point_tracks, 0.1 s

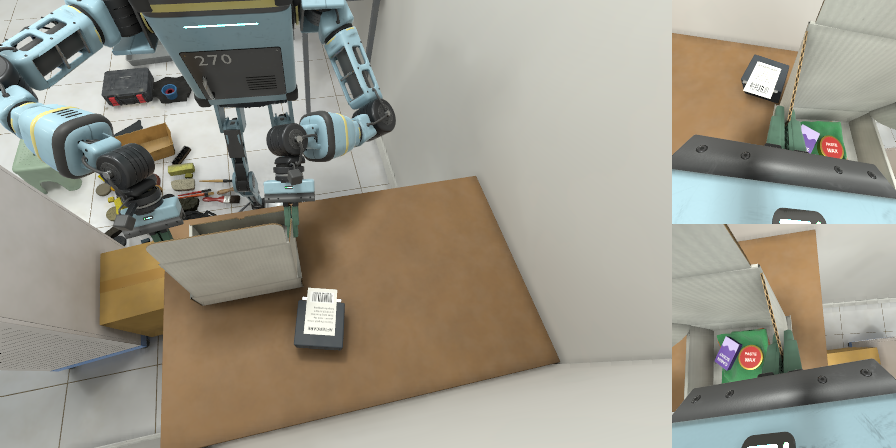R -365 68 710, 14 85 51, -94 27 -20, 2. L -102 19 753, 3 98 21, -100 4 -4, 2. Base. Camera 901, 4 -43 -90
0: (146.4, 206.1, 0.648)
1: (175.5, 252.1, 0.712)
2: (164.9, 255.0, 0.708)
10: (288.6, 179.5, 0.728)
11: (287.0, 231.1, 0.752)
12: (296.4, 230.7, 0.753)
base: (0.000, 0.000, 0.000)

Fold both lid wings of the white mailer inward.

0: (165.3, 196.0, 0.691)
1: (183.4, 246.0, 0.735)
2: (174.1, 247.1, 0.732)
10: (275.7, 177.4, 0.766)
11: (281.3, 227.5, 0.771)
12: (289.5, 225.9, 0.774)
